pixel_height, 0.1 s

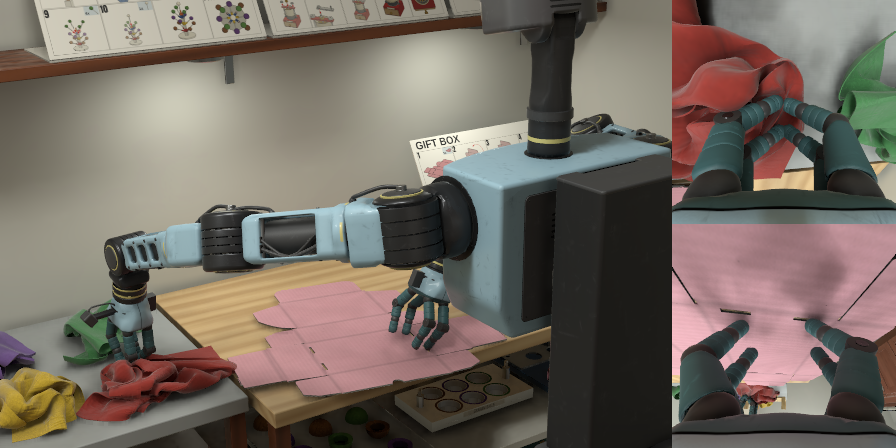R 120 803 1688, -39 90 -20, 48 1 -87, 57, tips 18 -44 130, 19 29 130, -19 39 131, -19 -39 131. L -401 792 1606, -12 98 16, -62 -20 76, 0, tips 16 5 129, 19 -8 130, -19 -5 128, -19 5 129. Base. Camera 827, -1 32 95, 100 3 0

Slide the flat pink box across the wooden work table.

R415339013500498498507t501503500i500510501m500500500r500500500 L139352037500497501500t503480486i500537473m500531476r500468476 B500500500
